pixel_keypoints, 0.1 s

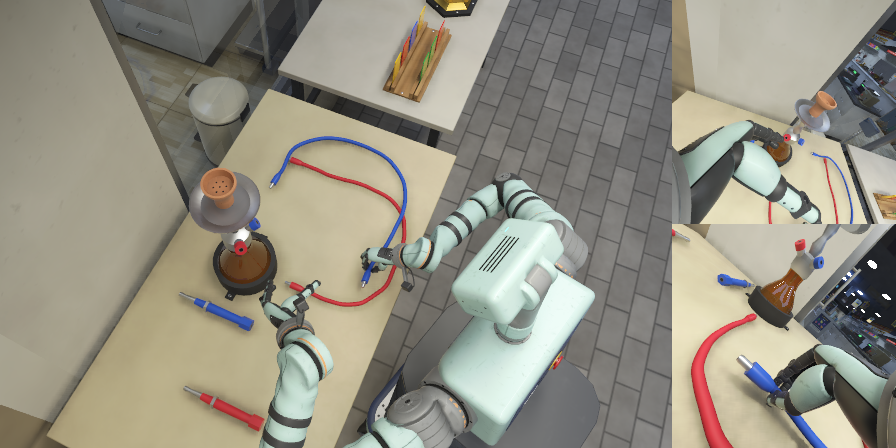R 92 119 1580, -23 46 86, -87 -49 3, 9, tips 13 27 105, 18 48 106, 4 48 107. L -82 116 1091, 33 -58 75, 89 -7 -44, 81, tips 13 10 103, 18 -89 104, 3 -89 105. Base. Camera 2260, 0 -46 -89

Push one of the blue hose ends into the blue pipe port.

R552535494535563492529557490t505538481i498475488m500483491 L429657500479589500434590500 B500500500
